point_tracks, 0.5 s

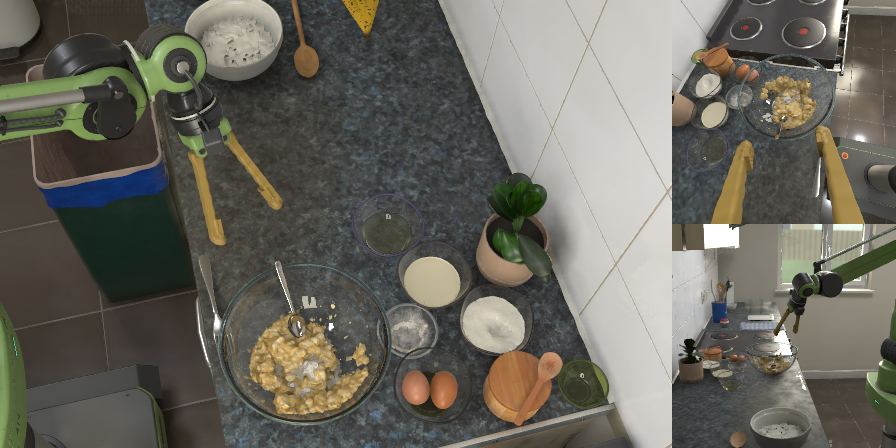R -129 -9 1148, 31 78 54, -79 53 -32, 82. Camera 1241, 2 -49 -87
0: (211.7, 146.7, 1.083)
1: (273.5, 198.0, 1.164)
2: (215.2, 235.5, 1.132)

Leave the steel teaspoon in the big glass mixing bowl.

done
